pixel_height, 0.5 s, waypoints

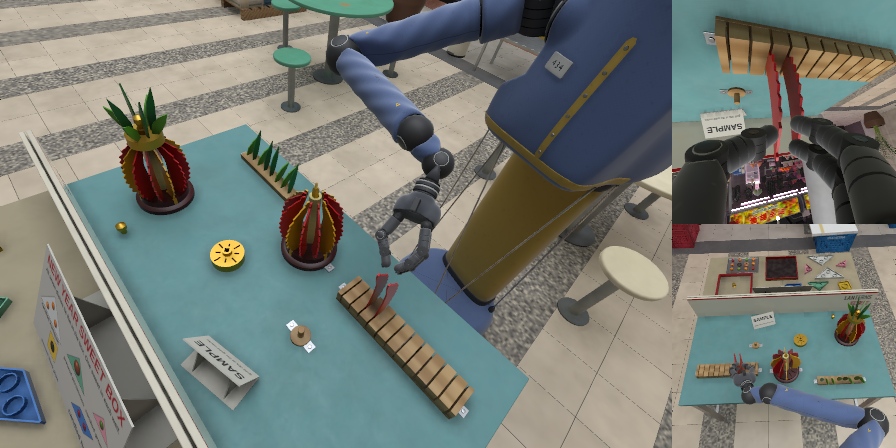R 222 625 433, -35 56 -75, 83 -20 -53, 12, tips 0 -18 176, 15 16 178, -15 17 178. Base. Camera 813, 10 76 65, 99 -13 0

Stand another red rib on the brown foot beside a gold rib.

R385272166500500500501t500500500i500500500m500500500 B500500500
